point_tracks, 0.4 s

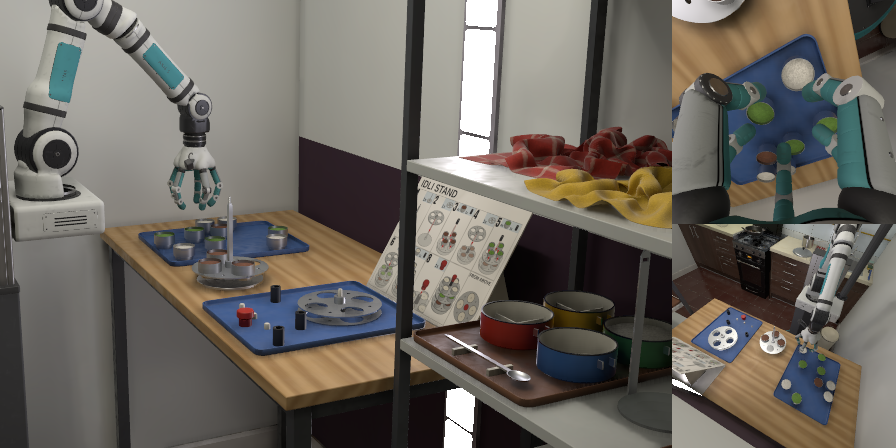R -371 -59 2485, -4 97 25, -59 -22 78, 67, tips 0 -42 146, 40 -12 146, 24 34 146, -25 34 147, -39 -13 147. Base. Camera 707, 2 -97 -24
0: (193.5, 155.4, 2.455)
1: (201.3, 204.1, 2.451)
2: (185.6, 197.2, 2.519)
3: (0.000, -0.042, 0.146)
4: (0.040, -0.012, 0.146)
5: (0.024, 0.034, 0.146)
6: (-0.025, 0.034, 0.147)
7: (-0.039, -0.013, 0.147)
base: (0.000, 0.000, 0.000)

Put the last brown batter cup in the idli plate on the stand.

0: (209.3, 159.6, 2.563)
1: (216.4, 206.3, 2.559)
2: (198.3, 199.8, 2.621)
7: (-0.040, -0.013, 0.147)
